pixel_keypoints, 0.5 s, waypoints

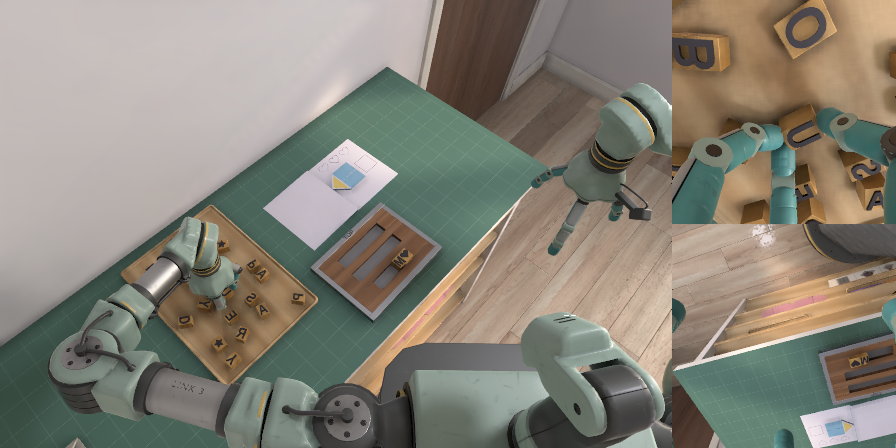R 414 -17 894, -1 54 84, -100 -2 0, 142, tips 0 -82 147, 71 41 147, -71 41 147. L -255 159 1104, -1 54 84, 65 -63 41, 19, tips 0 34 147, 7 -5 147, -7 -5 147. Base. Camera 1046, 1 -54 -84

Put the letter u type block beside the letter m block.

R760421500775485500685483500 L371562484387595482378606488t500490497i496507496m503507496 B500500500
